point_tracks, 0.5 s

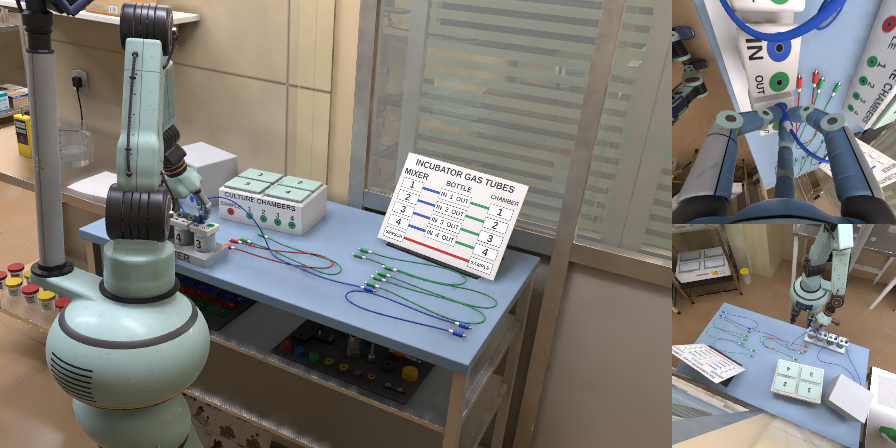R -363 -21 1855, 28 76 58, 82 -51 27, 7, tips 0 -11 144, 9 8 145, -9 8 145. Base. Camera 897, 5 -91 -42
0: (180.9, 179.3, 1.785)
1: (194.9, 217.7, 1.852)
2: (203.8, 212.5, 1.859)
3: (0.000, -0.011, 0.144)
4: (0.009, 0.008, 0.145)
5: (-0.009, 0.008, 0.145)
base: (0.000, 0.000, 0.000)

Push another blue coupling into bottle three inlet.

0: (181.6, 183.5, 1.791)
1: (195.9, 221.4, 1.858)
2: (204.1, 216.6, 1.865)
3: (0.000, 0.003, 0.136)
4: (-0.013, -0.007, 0.128)
5: (0.013, -0.007, 0.129)
